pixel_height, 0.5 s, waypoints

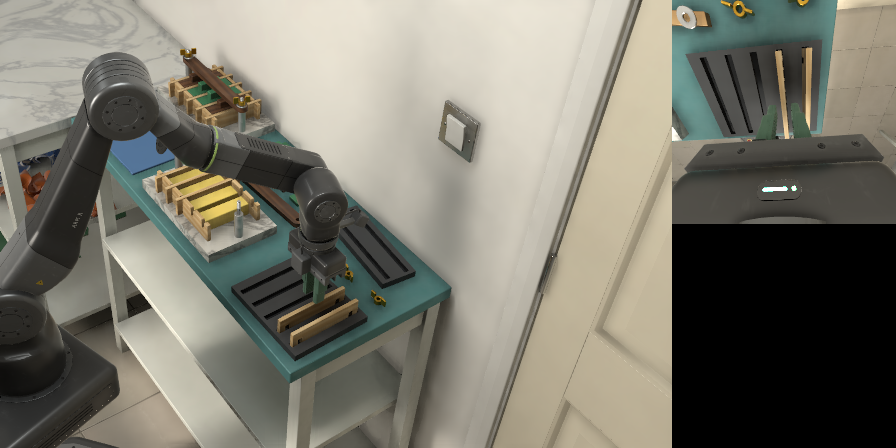R 43 1156 1110, 0 100 0, 61 0 -79, 20. Base. Camera 1234, 5 66 75, 100 -7 0

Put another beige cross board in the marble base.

R312301048 B500500500
